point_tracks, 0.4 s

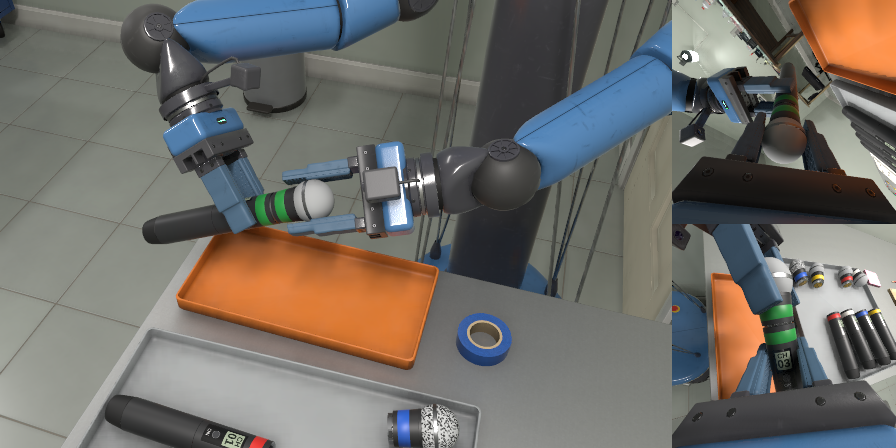R -98 -11 746, 47 88 7, -34 25 -91, 35. L -42 -23 717, -98 13 13, 11 98 -15, 47. Camera 645, 0 -71 -70
0: (198.8, 120.3, 0.738)
1: (259.7, 208.3, 0.771)
2: (237.7, 219.7, 0.721)
10: (405.5, 187.2, 0.702)
11: (299.9, 232.1, 0.712)
12: (293.8, 172.3, 0.722)

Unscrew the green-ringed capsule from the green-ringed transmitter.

0: (199.2, 119.7, 0.738)
1: (258.2, 208.8, 0.767)
2: (240.1, 218.2, 0.726)
10: (403.6, 174.0, 0.699)
11: (305.9, 227.0, 0.726)
12: (289.4, 179.8, 0.707)
